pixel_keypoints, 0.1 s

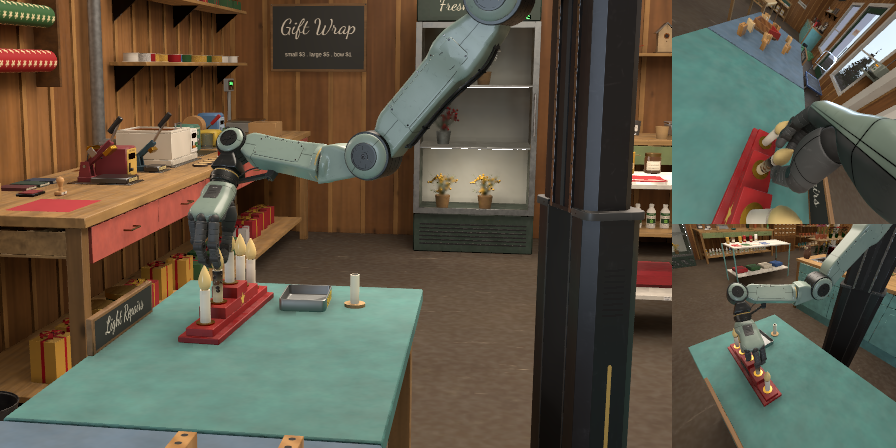R -255 73 2014, 0 99 17, -38 15 -91, 30, tips 19 31 148, 31 80 150, 8 80 149, -14 49 71. Camera 567, 0 -99 -17

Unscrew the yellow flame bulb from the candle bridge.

R380467500391546499372552501t501500501i500501500m500501501r500499507
